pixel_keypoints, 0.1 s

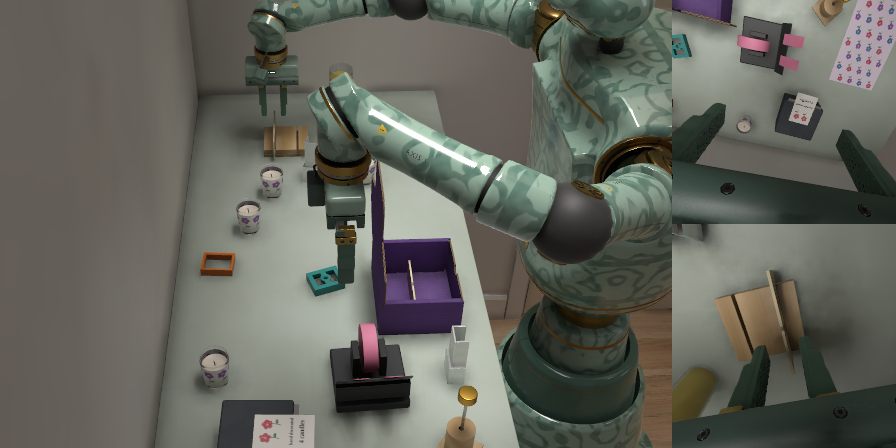R -135 -250 1945, 0 76 64, -100 2 -4, 30. L 9 26 1188, 0 76 65, 6 65 -76, 110. Base. Camera 1170, 0 -76 -65

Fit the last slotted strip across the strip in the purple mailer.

R435266506449337506426338506 L506420500 B500500500
